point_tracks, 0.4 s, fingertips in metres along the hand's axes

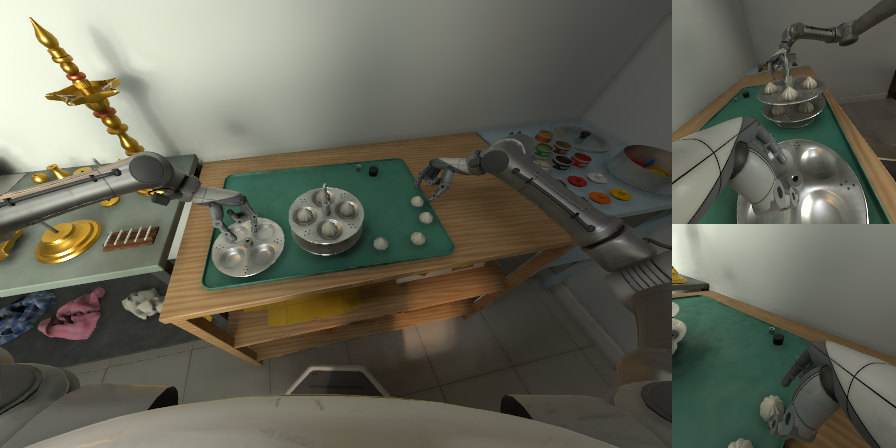R 276 -102 703, -38 70 61, -39 -71 58, 27, tips 14 21 134, 16 80 135, 7 47 80, -11 44 72. L -249 23 600, 21 85 49, -86 40 -32, 22, tips 14 -24 134, 16 -78 135, 7 -47 80, -11 -43 71. Camera 538, 0 -63 -77
0: (449.3, 156.8, 0.630)
1: (427.7, 195.2, 0.689)
2: (418.5, 185.8, 0.717)
3 thumb: (0.014, 0.021, 0.134)
4 index: (0.016, 0.080, 0.135)
5 middle: (0.007, 0.047, 0.080)
6 ring: (-0.011, 0.044, 0.072)
10: (221.6, 190.3, 0.541)
11: (234.3, 234.7, 0.593)
12: (249.9, 228.2, 0.607)
13 thumb: (0.014, -0.024, 0.134)
14 index: (0.016, -0.078, 0.135)
15 middle: (0.007, -0.047, 0.080)
16 ring: (-0.011, -0.043, 0.071)

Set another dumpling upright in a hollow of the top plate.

0: (449.5, 157.1, 0.632)
1: (428.0, 195.4, 0.691)
2: (418.8, 186.0, 0.719)
6 ring: (-0.011, 0.044, 0.071)
10: (221.9, 190.9, 0.543)
11: (234.5, 235.1, 0.595)
12: (250.0, 228.7, 0.608)
14 index: (0.016, -0.077, 0.135)
16 ring: (-0.011, -0.044, 0.071)
